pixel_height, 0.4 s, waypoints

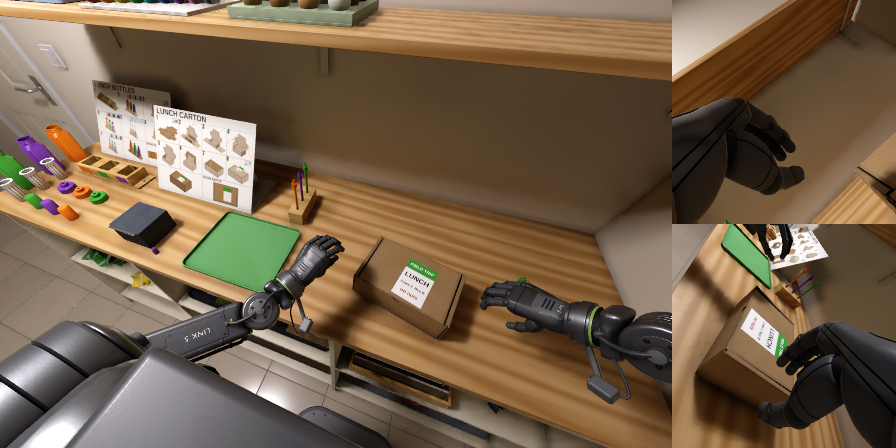R 315 475 189, -5 97 24, -71 -20 67, 40, tips 13 13 104, 18 66 105, 4 65 105, -11 66 102, -23 68 92. L 2 473 332, 55 50 66, -40 86 -32, 15, tips 13 -25 105, 18 -53 105, 4 -52 105, -10 -53 102, -23 -55 91. Base. Head 21 48. Camera 635, 0 74 67, 100 0 0

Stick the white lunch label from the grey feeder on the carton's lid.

R457294144484493499501t500500500i500500500m500500500r500500500l500500500 L336253163500500500501t500500500i500500500m500500500r500500500l500500500 B500500500 E499500
